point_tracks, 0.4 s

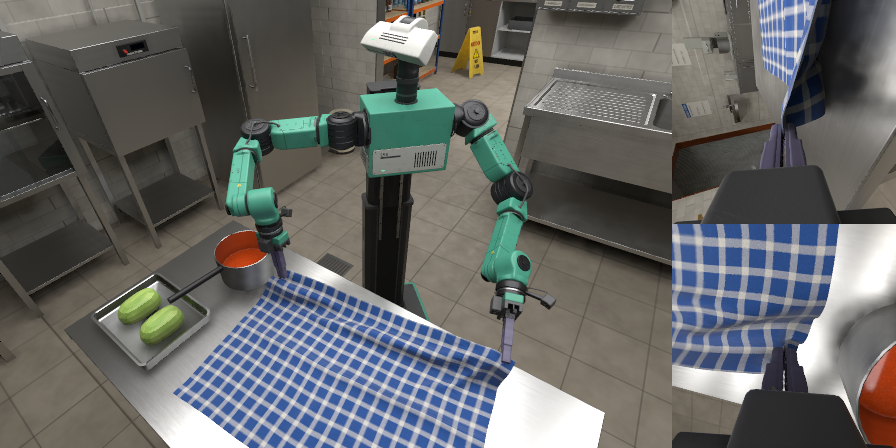R -151 138 1065, 13 84 52, -84 -18 51, 2. L 371 293 831, -30 83 -48, 14 53 84, 2. Camera 831, -4 -79 -61
0: (271.8, 236.9, 1.002)
1: (284.3, 273.0, 1.059)
2: (278.3, 271.1, 1.070)
10: (508.8, 306.0, 0.888)
11: (503.3, 358.2, 0.840)
12: (505.7, 355.8, 0.822)

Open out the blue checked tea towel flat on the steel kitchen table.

0: (288.4, 242.5, 1.053)
1: (296.4, 274.6, 1.121)
2: (290.8, 272.5, 1.130)
10: (509.7, 303.8, 0.938)
11: (502.5, 353.2, 0.900)
12: (504.3, 351.8, 0.882)
